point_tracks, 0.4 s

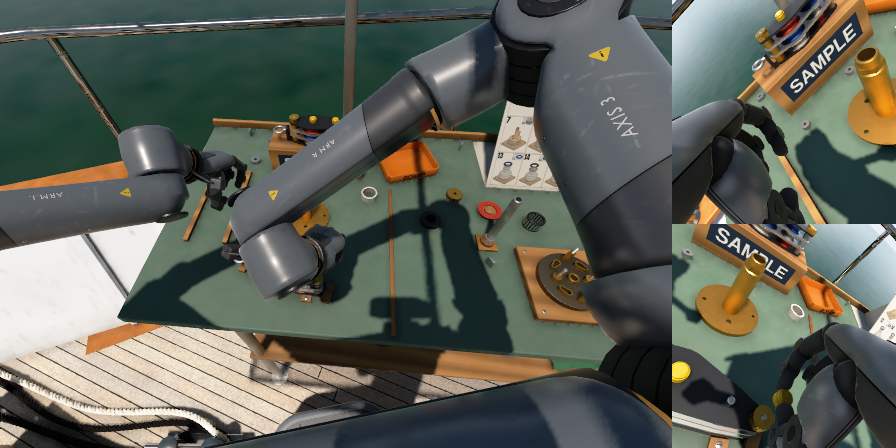R -33 79 574, 1 59 81, 44 -73 53, 4, tips 17 31 107, 25 58 109, 6 44 64, -13 41 57. L -228 -64 651, -2 59 81, -24 78 -58, 19, tips 17 -22 108, 26 -71 109, 6 -44 75, -13 -40 67. Base. Head -10 54. Camera 609, 0 -59 -81
0: (313.1, 228.2, 0.477)
1: (314.3, 269.8, 0.567)
2: (320.3, 259.6, 0.580)
3: (0.017, 0.031, 0.107)
4: (0.025, 0.058, 0.109)
5: (0.006, 0.044, 0.064)
6: (-0.013, 0.041, 0.057)
10: (212.1, 149.4, 0.554)
11: (225.1, 199.9, 0.640)
12: (233.2, 186.7, 0.662)
13: (0.017, -0.022, 0.108)
14: (0.026, -0.071, 0.109)
15: (0.006, -0.044, 0.075)
16: (-0.013, -0.040, 0.067)
base: (0.000, 0.000, 0.000)
head: (-0.173, 0.942)

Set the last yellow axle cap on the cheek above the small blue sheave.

0: (293.7, 234.1, 0.491)
1: (298.5, 272.9, 0.583)
2: (302.9, 264.3, 0.594)
3: (0.018, 0.036, 0.105)
4: (0.025, 0.052, 0.106)
5: (0.006, 0.045, 0.064)
10: (212.3, 149.4, 0.554)
11: (225.3, 199.9, 0.640)
12: (233.3, 186.7, 0.662)
14: (0.027, -0.071, 0.109)
16: (-0.013, -0.041, 0.066)
